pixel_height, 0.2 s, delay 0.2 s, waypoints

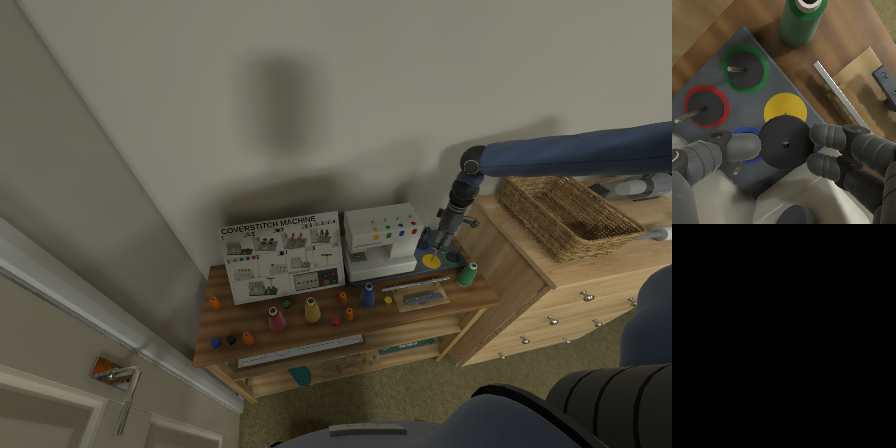R 400 750 630, -1 100 -2, -55 -2 -84, 42, tips 0 -32 159, 15 32 160, -15 33 161. Base. Camera 883, 0 71 70, 100 0 0

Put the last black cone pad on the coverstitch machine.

R438246114501501500485t500507497i500495498m500494498 B500500500
